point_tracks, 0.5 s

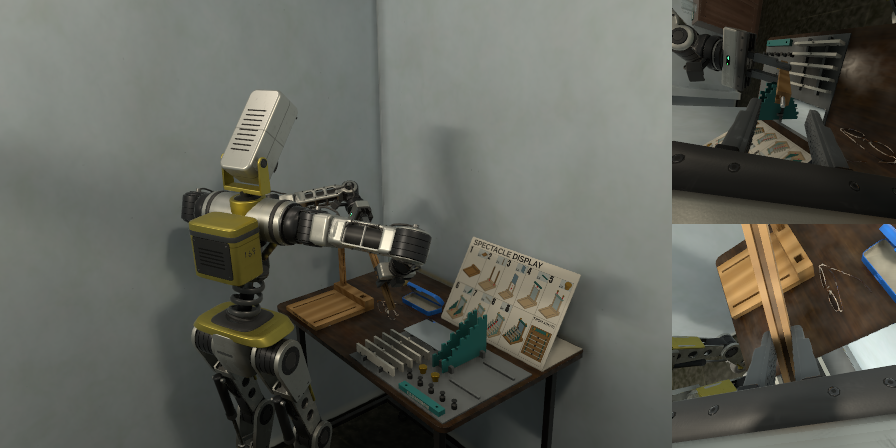R 148 186 1876, -30 45 84, 93 -4 36, 17. L 102 49 1977, 26 78 -57, -26 62 74, 48. Base. Camera 1018, -6 -94 -33
0: (397.1, 267.2, 1.775)
1: (376.8, 282.6, 1.869)
2: (387.5, 281.6, 1.883)
10: (355.8, 209.8, 2.044)
11: (362.7, 243.8, 2.002)
12: (368.9, 231.4, 1.951)
base: (0.000, 0.000, 0.000)

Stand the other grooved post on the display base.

0: (397.0, 267.2, 1.775)
1: (379.1, 282.3, 1.872)
2: (385.2, 281.8, 1.880)
10: (359.5, 219.6, 2.020)
11: (366.8, 254.2, 1.977)
12: (373.1, 241.9, 1.927)
